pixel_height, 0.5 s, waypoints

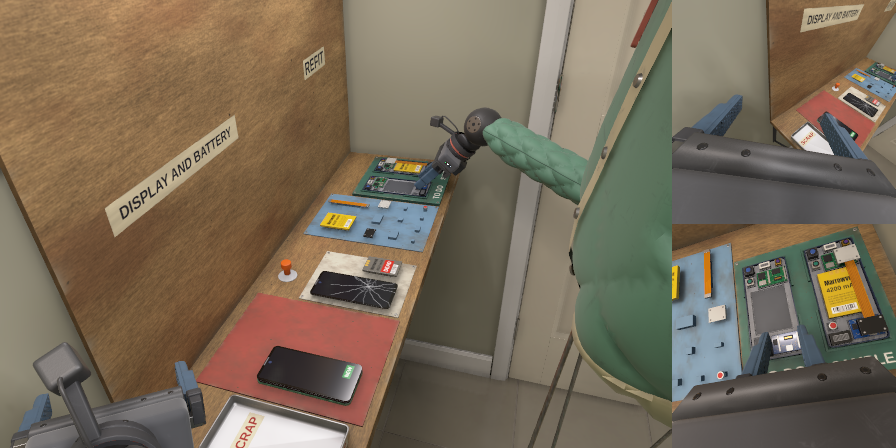R 179 643 1166, -63 75 23, 34 0 94, 37. L -231 383 318, -41 38 83, 91 13 39, 110. Base. Camera 665, -3 55 84, 100 6 0

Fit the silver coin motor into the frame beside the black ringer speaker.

R421179023500500500515 L115391283 B500500500
